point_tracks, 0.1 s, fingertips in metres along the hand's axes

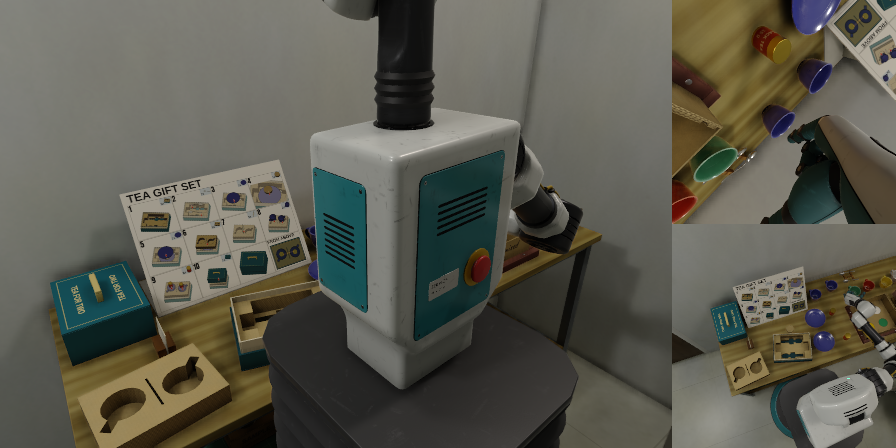R 181 -80 1332, 19 -6 98, -86 46 20, 72, tips 15 -12 123, 15 106 124, 6 44 75, -10 40 66, -21 39 60. Base. Camera 673, -3 -90 -43
0: (395.5, 195.4, 1.214)
1: (412.5, 187.5, 1.323)
2: (384.0, 202.8, 1.341)
3 thumb: (0.015, -0.012, 0.123)
4 index: (0.015, 0.106, 0.124)
5 middle: (0.006, 0.044, 0.075)
6 ring: (-0.010, 0.040, 0.066)
7 little: (-0.021, 0.039, 0.060)
base: (0.000, 0.000, 0.000)

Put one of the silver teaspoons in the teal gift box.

0: (396.1, 185.2, 1.246)
1: (418.5, 190.5, 1.347)
2: (388.3, 200.1, 1.369)
4 index: (0.016, 0.106, 0.124)
5 middle: (0.006, 0.043, 0.075)
6 ring: (-0.010, 0.040, 0.067)
7 little: (-0.021, 0.039, 0.059)
